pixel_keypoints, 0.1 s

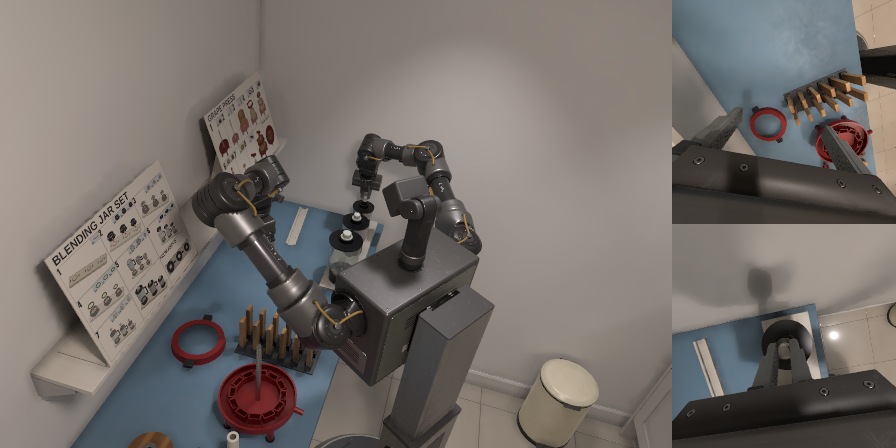R 120 -118 2147, -2 55 83, 96 23 -14, 16. L -232 64 1580, -10 80 60, 62 52 -59, 110. Base. Camera 1364, 10 -79 -60

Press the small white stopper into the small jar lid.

R530428500526455499531456500 L422482500 B500500500
